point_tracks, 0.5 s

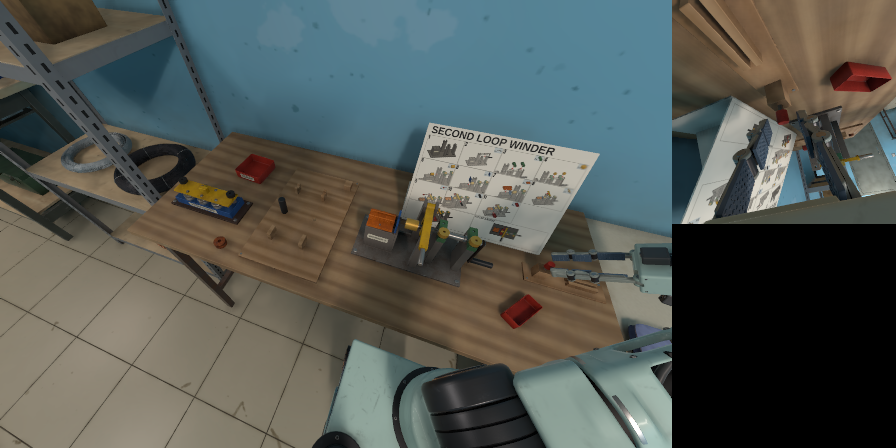R 586 105 634, -66 7 74, -50 70 -51, 40. Base. Camera 641, 0 -60 -80
0: (634.6, 266.6, 0.545)
1: (561.9, 254.8, 0.649)
2: (561.2, 273.1, 0.618)
base: (0.000, 0.000, 0.000)

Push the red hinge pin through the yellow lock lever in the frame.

0: (629.1, 266.4, 0.551)
1: (557.7, 260.5, 0.645)
2: (557.4, 266.6, 0.635)
